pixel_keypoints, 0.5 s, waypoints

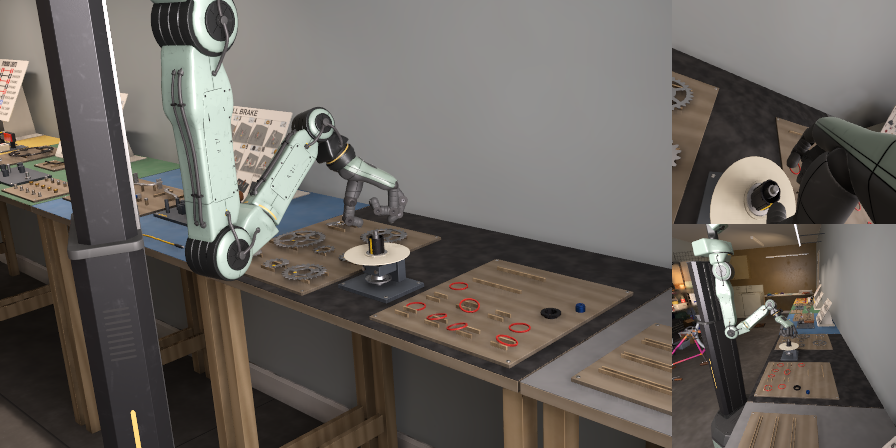R 85 2 1852, 7 95 29, 97 -13 19, 33, tips 21 21 132, 21 92 133, 8 53 90, -13 48 80. Base. Camera 691, -8 -95 -29

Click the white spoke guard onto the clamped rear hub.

R535417500525500499552494500t500493506i500511502m500502507r500500504 B500500500
